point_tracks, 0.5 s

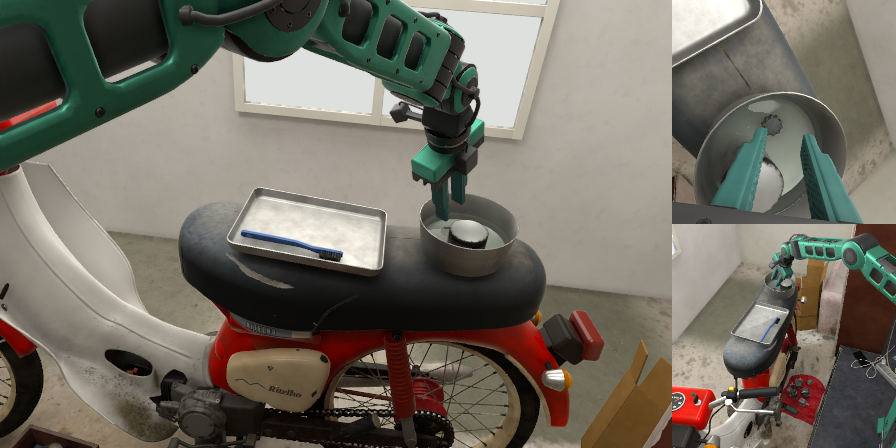R 208 -35 895, 21 58 79, 68 -66 31, 36. Camera 1106, 6 -85 -53
0: (447.8, 159.0, 0.801)
1: (440.0, 214.0, 0.887)
2: (458.6, 194.3, 0.904)

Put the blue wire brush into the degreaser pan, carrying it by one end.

0: (412.8, 129.6, 0.768)
1: (411.0, 187.5, 0.857)
2: (440.8, 175.1, 0.853)
